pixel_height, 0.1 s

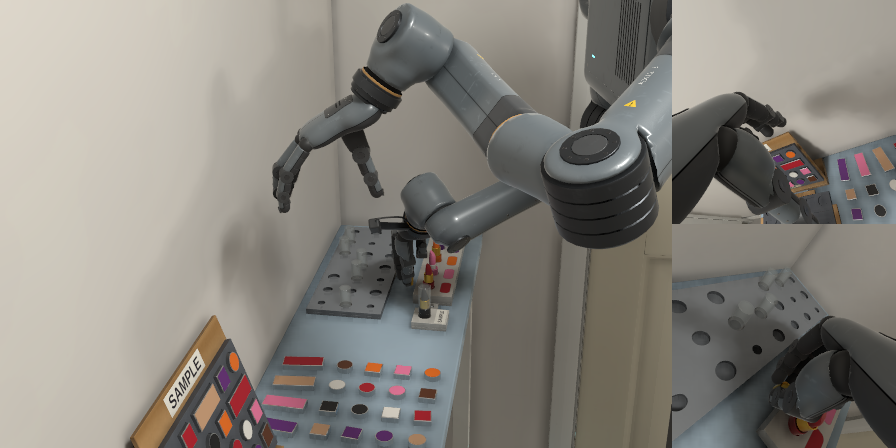R 95 794 1485, 0 100 0, -13 0 99, 6, tips 17 37 123, 24 56 123, 6 62 125, -13 41 58. L -27 457 1093, 0 100 0, 100 0 6, 96, tips 17 13 122, 29 -106 123, 6 -107 125, -18 -107 121. Base. Camera 821, -2 42 91, 100 4 0

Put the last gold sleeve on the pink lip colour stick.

R405259056499496499494t500511496i500499500m500490496r500501499 L329190363 B500500500
